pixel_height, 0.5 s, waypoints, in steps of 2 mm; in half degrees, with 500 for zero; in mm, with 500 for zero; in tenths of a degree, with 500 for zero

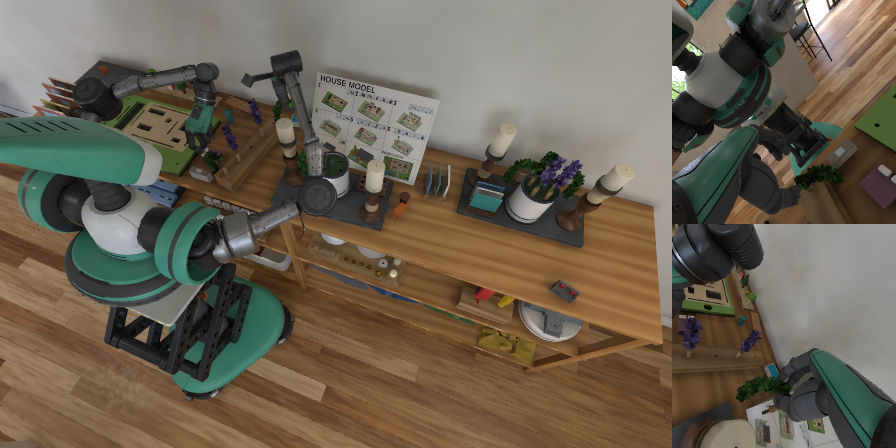R -174 722 838, 5 100 2, -36 0 93, 15, tips 16 40 124, 23 72 127, 4 69 127, -10 40 66, -21 39 60. L -442 828 776, 4 100 -2, 51 0 86, 44, tips 15 -17 124, 24 -77 125, 7 -76 125, -10 -40 66, -22 -39 59. Base. Camera 1815, -2 87 49, 100 2 0

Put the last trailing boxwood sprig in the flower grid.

R284101546500500500485t500506498i500498500m500497499r500500499l499500499 L211154462501499500501t500500500i500500500m500500500r500500500l500500500 B500500500
